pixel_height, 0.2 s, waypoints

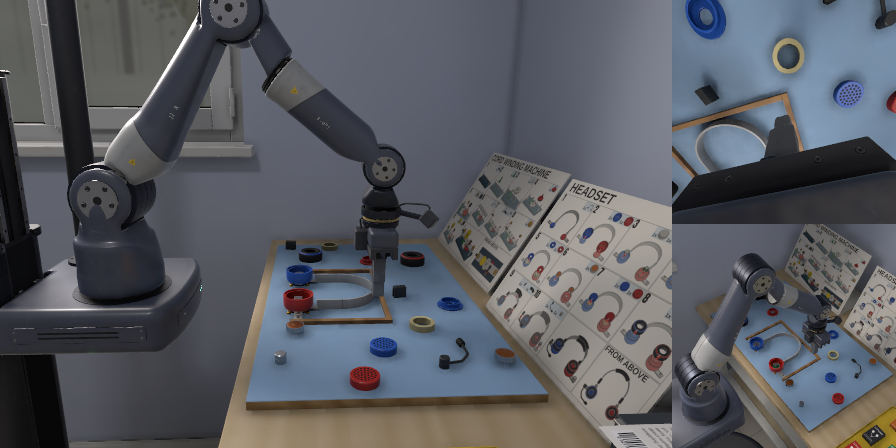R 78 331 814, -1 100 0, 5 0 -100, 0. Base. Camera 409, 0 25 97, 100 -1 0

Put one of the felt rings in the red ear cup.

R401296069500500499500 B500500500
